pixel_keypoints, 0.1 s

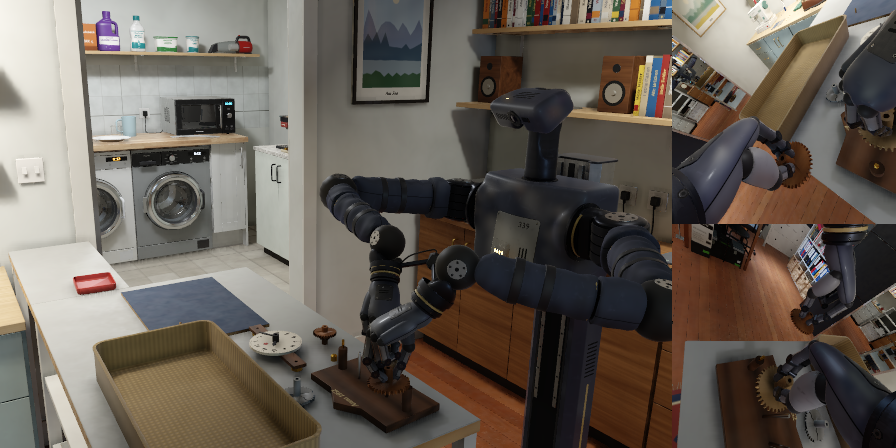R 104 253 1221, -1 97 25, -15 24 -96, 6, tips 15 35 124, 24 55 126, 6 58 125, -11 43 56, -22 42 51. L 90 254 1064, -1 97 25, 100 1 2, 6, tips 15 -35 124, 24 -55 126, 6 -56 125, -10 -43 56, -22 -42 51. Base. Camera 666, 1 -97 -25

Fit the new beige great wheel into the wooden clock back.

R553604506552688499551694504t502509497i499495499m500496499r500500500l501499501 L554621500557719500546719500t502491497i498506498m500504498r500500501l501500500 B500500500
